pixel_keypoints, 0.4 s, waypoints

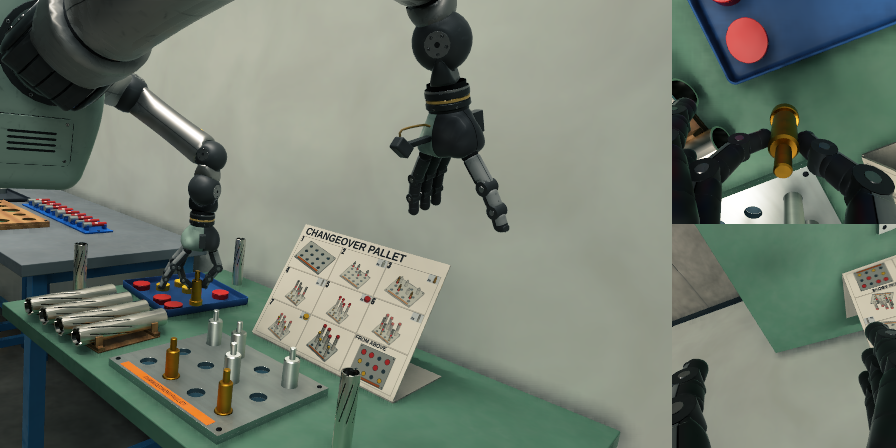R 177 -21 792, 18 92 36, -55 -22 81, 126, tips 0 -75 145, 23 74 147, 0 74 147, -23 74 147. L -342 144 1357, -13 97 20, 94 6 33, 17, tips 0 18 144, 23 -78 145, 0 -17 146, -23 -83 143. Base. Camera 524, 12 -98 -18

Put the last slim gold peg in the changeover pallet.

R613355499661493500587463500i500500500m500500500 L361526422362601422351602425t500474486i500500500m500542473r500502501 B500500500
